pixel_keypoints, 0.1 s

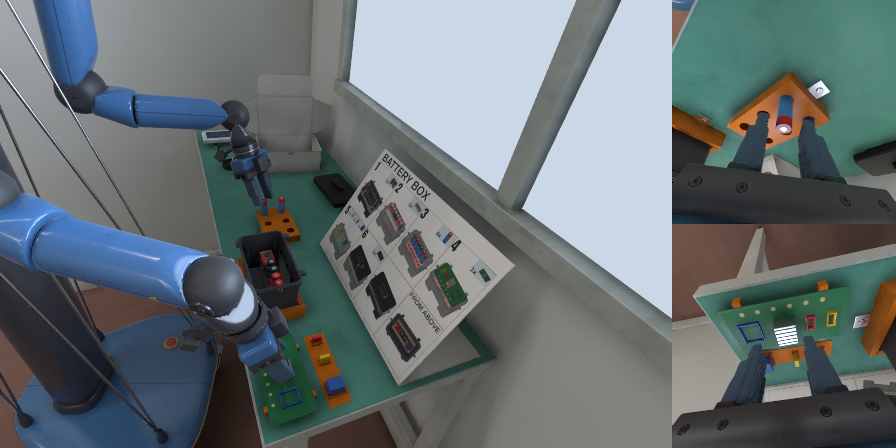R -95 230 606, 27 68 68, -36 -58 73, 44. L -199 -72 983, 24 88 42, 50 -48 72, 36. Base. Camera 621, 8 -80 -60

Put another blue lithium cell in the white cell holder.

R413649500 L412401505432457501421468508 B500500500
